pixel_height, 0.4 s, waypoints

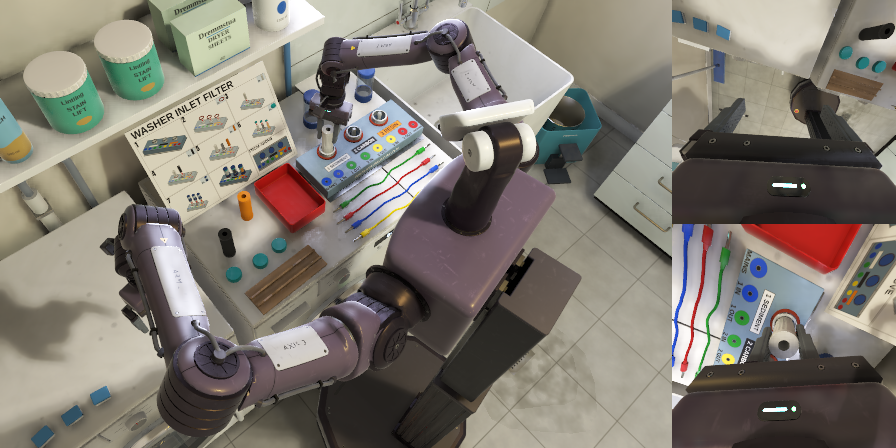R 31 1202 1007, -6 98 -17, -94 0 34, 34. L -284 994 403, 0 100 0, 62 0 79, 110. Base. Camera 1320, 4 86 51, 100 -5 0

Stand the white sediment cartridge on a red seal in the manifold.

R326138106500500500491 L165303326500500500500 B500500500
